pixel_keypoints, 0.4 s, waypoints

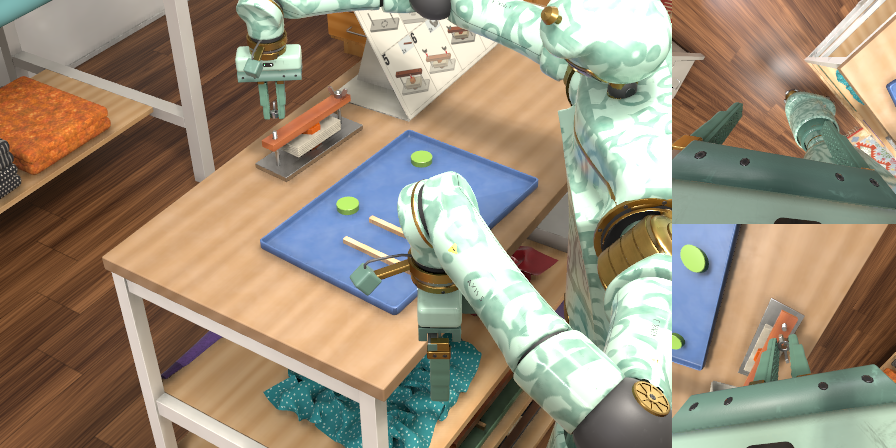R -111 -203 1871, 5 79 61, -100 4 3, 15. L 123 153 1230, 7 79 61, 8 -61 79, 110. Base. Camera 1098, -6 -79 -61

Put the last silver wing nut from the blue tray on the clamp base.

R430255499442342499431344499 L602576500 B500500500
